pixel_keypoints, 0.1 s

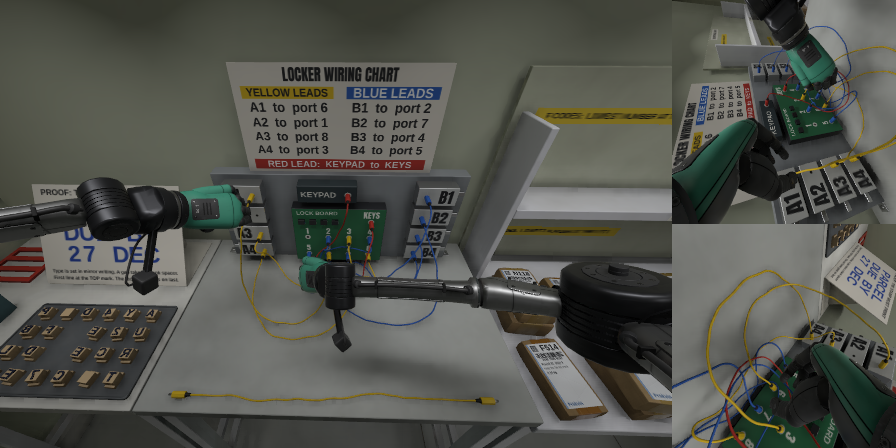R -15 126 641, 37 0 93, -92 12 37, 13, tips 15 27 124, 15 66 125, 7 44 74, -10 40 67, -22 39 60. L -211 -8 542, -14 4 99, -98 11 -14, 10, tips 15 -29 125, 15 -65 125, 7 -44 74, -10 -40 66, -21 -40 59. Base. Head 0 36. Camera 610, 0 -78 -63

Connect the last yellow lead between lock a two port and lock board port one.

R479607461514591454499589465t500500500i500500500m500500500r500500500l500500500 L377514474383518473396514476t500500500i500500500m500500500r500500500l500500499 B500500500 E501500
